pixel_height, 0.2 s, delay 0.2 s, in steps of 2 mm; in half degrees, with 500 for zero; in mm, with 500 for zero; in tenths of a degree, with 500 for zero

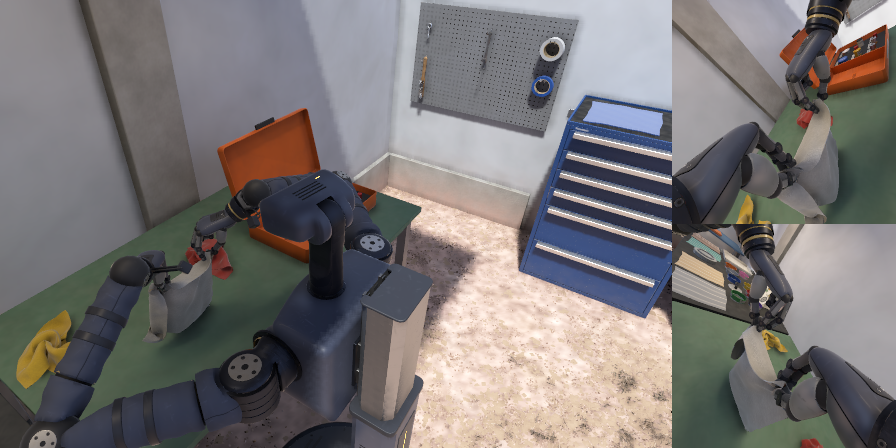R -343 770 936, -25 97 -8, -92 -26 -28, 0, tips 16 41 122, 24 55 124, 6 54 124, -10 43 56, -22 42 51. L -423 760 818, -5 97 25, 19 26 -95, 1, tips 14 -33 125, 24 -48 125, 6 -51 125, -10 -43 56, -22 -42 51. Base. Camera 1803, 0 58 82, 100 -1 0

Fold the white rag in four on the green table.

R205243538499502504501t500502499i500499499m500499500r499500500l501499500 L160269544505501500499t502486496i498505499m499505497r500500500l501501500 B500500500
